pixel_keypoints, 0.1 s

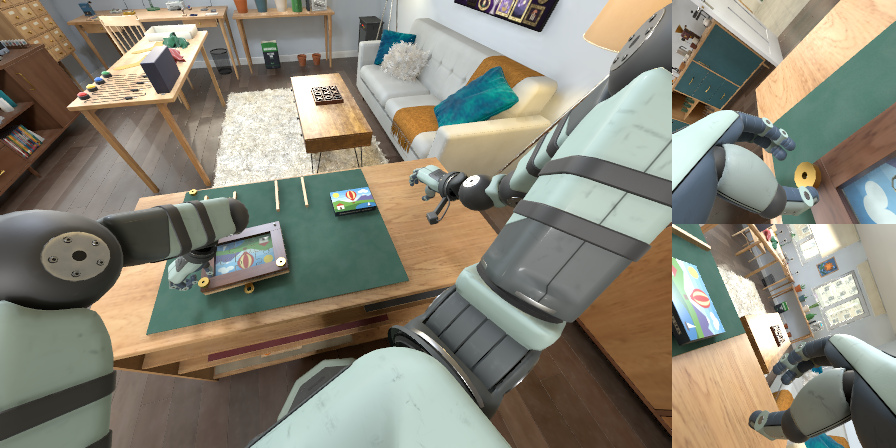R 235 -96 629, 7 24 97, -46 -86 24, 39, tips 13 13 105, 20 65 105, 5 65 106, -8 34 55. L -341 136 556, 0 61 79, 89 -37 28, 39, tips 13 -14 105, 20 -65 105, 5 -66 106, -8 -34 55. Base. Head -34 52. Camera 601, 0 -61 -79

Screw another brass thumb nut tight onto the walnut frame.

R597418499587459501577437498t500499500i500500500m500500500r500500500 L336545504t500500500i500500500m500500500r500500500 B500500500
